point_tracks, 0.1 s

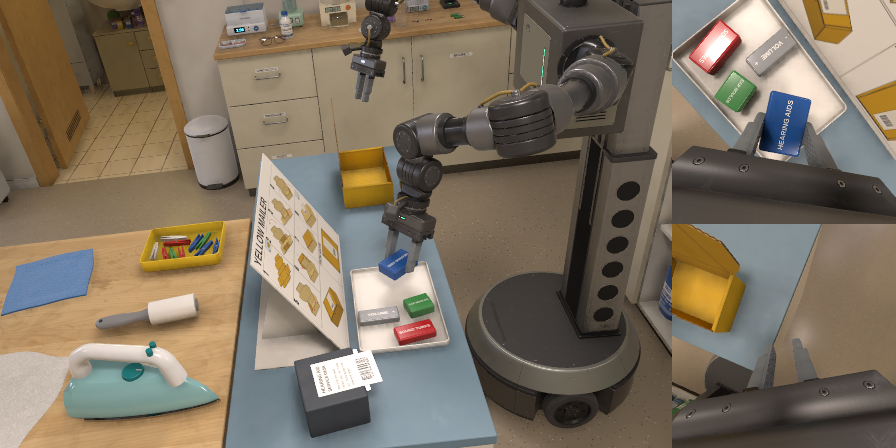R 81 -398 1848, -18 91 37, -60 -40 69, 25. L 140 81 1298, -16 92 36, -66 -37 66, 51. Base. Camera 882, -11 -82 -56
0: (368.9, 56.7, 1.803)
1: (365.6, 97.5, 1.832)
2: (356.6, 93.9, 1.863)
10: (410.0, 209.4, 1.255)
11: (387.2, 253.6, 1.321)
12: (410.8, 266.9, 1.274)
base: (0.000, 0.000, 0.000)

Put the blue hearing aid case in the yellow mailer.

0: (368.7, 56.9, 1.803)
1: (365.4, 97.6, 1.832)
2: (356.4, 94.0, 1.863)
10: (409.7, 209.6, 1.255)
11: (388.6, 254.8, 1.318)
12: (408.8, 266.2, 1.278)
